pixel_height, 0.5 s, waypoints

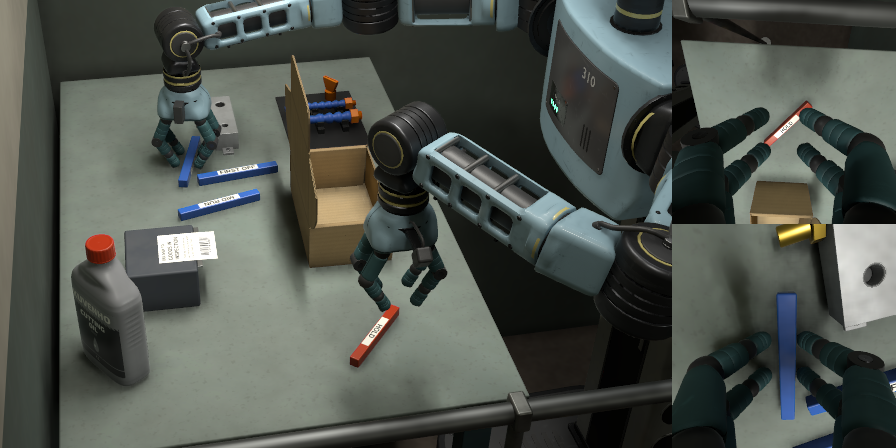R -225 986 1487, 0 100 0, 100 0 -7, 21, tips 19 -18 131, 19 19 131, -19 20 131, -19 -19 131. L 92 862 1007, 0 100 0, -97 0 -24, 25, tips 19 21 131, 19 -20 131, -19 -20 131, -19 20 131. Base. Camera 1001, 1 60 80, 100 -2 0

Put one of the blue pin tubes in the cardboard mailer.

R188153015500500500484t500507500i500492500m500493500r500507500 L395288138500500500501t500500500i500500500m500500500r500500500
